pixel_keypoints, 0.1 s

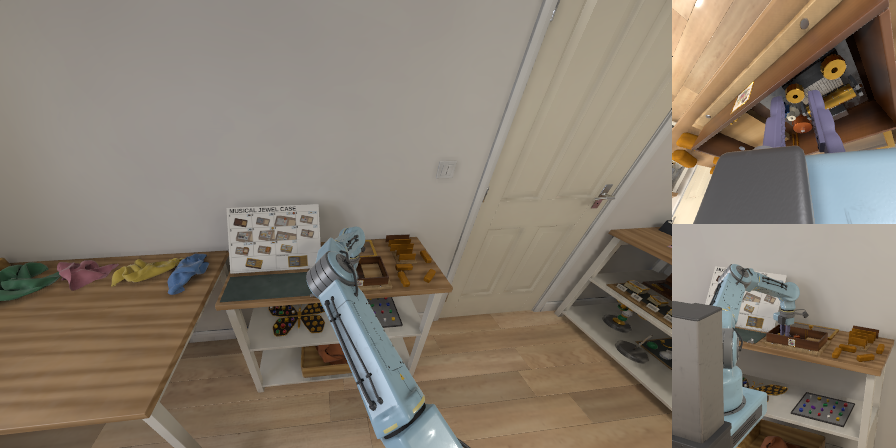R 59 218 952, -1 85 53, -92 -21 32, 25. Base. Camera 1536, 0 -85 -52

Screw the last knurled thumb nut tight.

R514541505518573513508574496 B500500500
